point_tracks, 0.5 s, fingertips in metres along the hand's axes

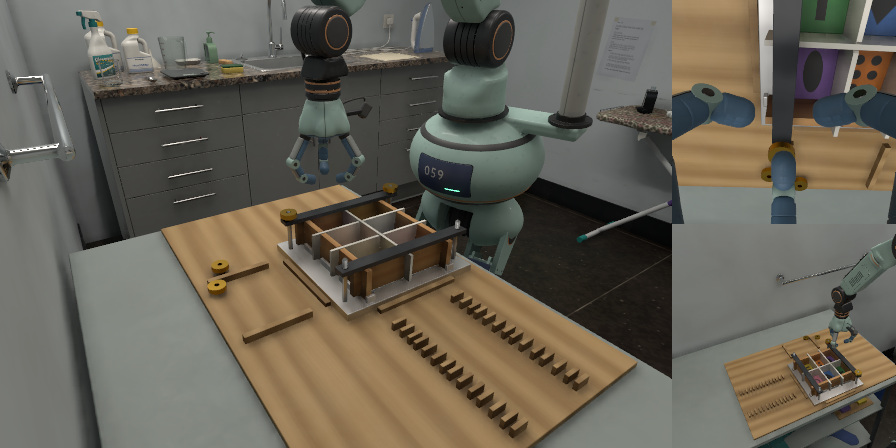R -19 -81 804, 1 88 47, 7 47 -88, 42, tips 0 -29 132, 26 14 132, -25 14 132. Base. Camera 446, -1 -89 -46
0: (322.6, 113.8, 0.748)
1: (323.6, 172.7, 0.832)
2: (325.4, 185.6, 0.777)
3 thumb: (0.000, -0.029, 0.132)
4 index: (0.026, 0.014, 0.132)
5 middle: (-0.025, 0.014, 0.132)
base: (0.000, 0.000, 0.000)

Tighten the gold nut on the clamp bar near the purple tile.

0: (305.4, 119.6, 0.734)
1: (295.4, 181.7, 0.807)
2: (321.8, 189.6, 0.774)
3 thumb: (0.000, -0.030, 0.132)
